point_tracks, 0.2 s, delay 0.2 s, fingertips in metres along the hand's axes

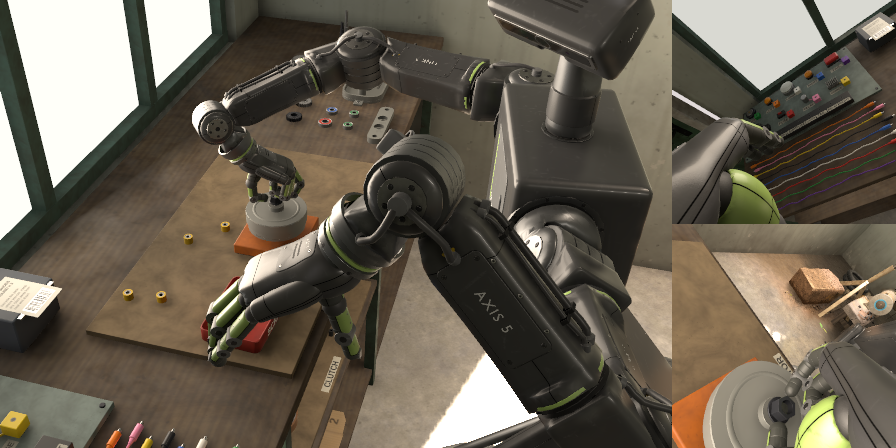R -117 -43 1519, 0 80 60, 99 -10 14, 16, tips 18 25 107, 17 68 108, 7 44 64, -10 42 57, -22 41 52. L -44 110 725, -1 80 59, 99 8 -9, 96, tips 15 12 123, 21 -106 124, 4 -106 125, -13 -107 122, -28 -104 102. Base. Camera 976, 1 -81 -59
0: (272.1, 148.4, 1.447)
1: (265.9, 202.1, 1.516)
2: (284.1, 200.4, 1.521)
3 thumb: (0.018, 0.025, 0.107)
4 index: (0.017, 0.068, 0.108)
5 middle: (0.007, 0.044, 0.064)
6 ring: (-0.010, 0.042, 0.057)
7 little: (-0.022, 0.041, 0.052)
10: (284.4, 239.3, 0.654)
11: (349.8, 347.0, 0.720)
12: (227.1, 335.4, 0.731)
13 thumb: (0.015, 0.012, 0.123)
14 index: (0.021, -0.106, 0.124)
15 middle: (0.004, -0.106, 0.125)
16 ring: (-0.013, -0.107, 0.122)
17 little: (-0.028, -0.104, 0.102)
base: (0.000, 0.000, 0.000)

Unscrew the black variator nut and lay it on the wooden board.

0: (272.0, 148.3, 1.448)
1: (265.3, 200.6, 1.520)
2: (283.8, 201.5, 1.518)
4 index: (0.017, 0.069, 0.107)
5 middle: (0.006, 0.044, 0.073)
6 ring: (-0.010, 0.041, 0.063)
7 little: (-0.021, 0.040, 0.056)
10: (284.4, 239.4, 0.654)
11: (349.9, 347.0, 0.720)
12: (227.2, 335.5, 0.731)
